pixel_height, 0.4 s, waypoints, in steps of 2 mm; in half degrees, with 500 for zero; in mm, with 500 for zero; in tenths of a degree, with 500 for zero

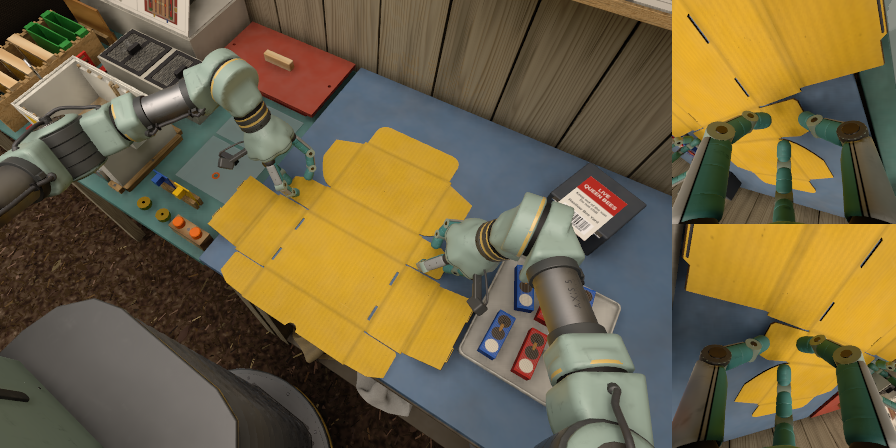R 145 689 290, -35 91 23, -76 -42 50, 36, tips 0 -28 147, 22 12 147, -21 12 147. L -115 688 462, 35 91 -23, -76 42 50, 36, tips 0 27 147, 22 -13 147, -22 -12 147. Base. Camera 1524, -5 88 47, 100 5 0

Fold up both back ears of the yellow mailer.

R429245432500500501485t500510497i500500500m500500500 L301176433499500499485t500491497i500500500m499500500 B500500500
